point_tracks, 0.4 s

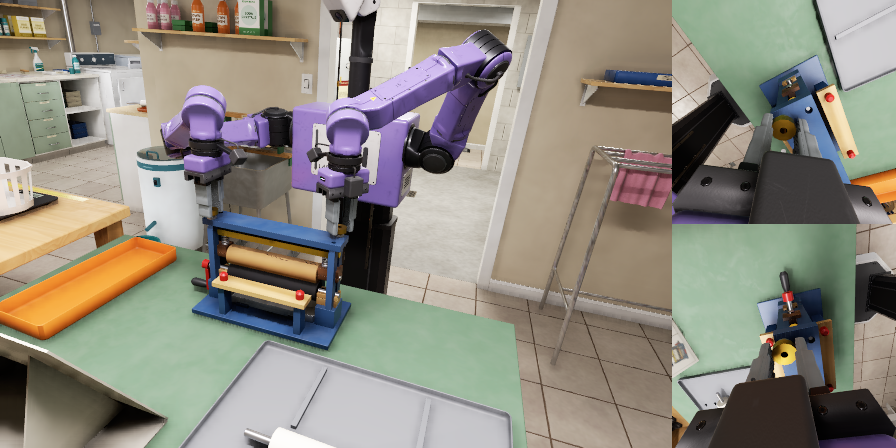R -272 -34 896, -6 91 40, 36 -36 86, 29. L 8 4 850, -6 91 40, -83 17 -52, 28. Base. Camera 586, 6 -91 -40
0: (206.5, 153.4, 0.848)
1: (203.1, 211.1, 0.875)
2: (216.9, 203.9, 0.917)
10: (343.0, 168.9, 0.802)
11: (329.2, 227.1, 0.837)
12: (348.6, 223.0, 0.863)
base: (0.000, 0.000, 0.000)

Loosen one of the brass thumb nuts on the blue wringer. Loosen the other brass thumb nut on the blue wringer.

0: (206.4, 153.3, 0.847)
1: (197.5, 211.2, 0.872)
2: (222.1, 203.7, 0.919)
10: (342.9, 168.5, 0.801)
11: (325.0, 225.6, 0.841)
12: (352.5, 223.8, 0.858)
